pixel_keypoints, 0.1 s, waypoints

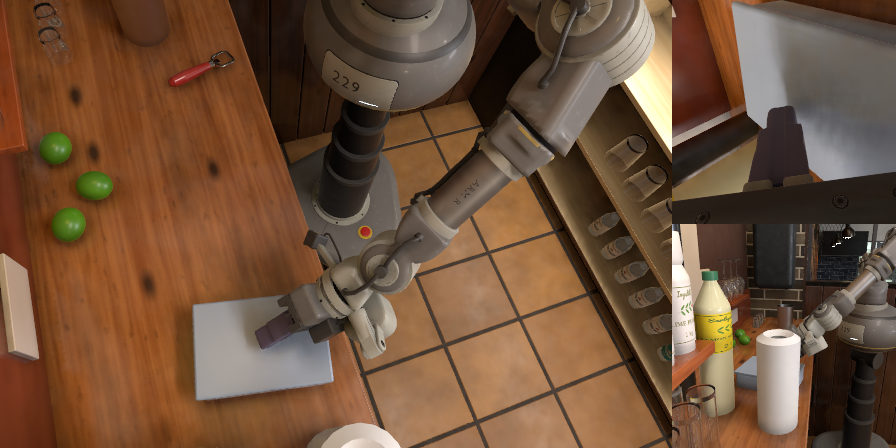R -100 163 734, -75 52 41, 51 6 86, 0. Camera 834, 12 -39 -91

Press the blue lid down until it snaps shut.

R484618529420675526431672530
